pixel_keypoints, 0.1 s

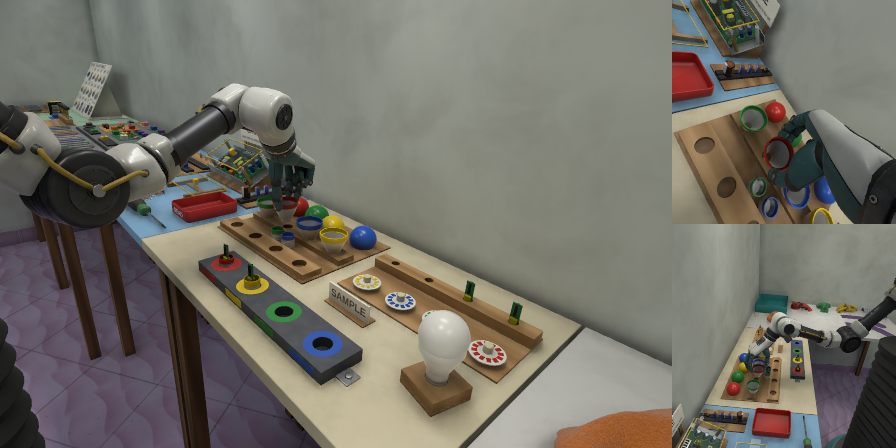R -106 -52 860, -5 91 40, 33 -36 87, 48, tips 15 14 124, 24 78 125, 6 78 125, -10 40 60, -21 40 54. Base. Camera 372, 4 -92 -39

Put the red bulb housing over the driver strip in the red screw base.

R442372442435466457446453444t501515498i499492499m500493498r500501498l500500498 B500500500
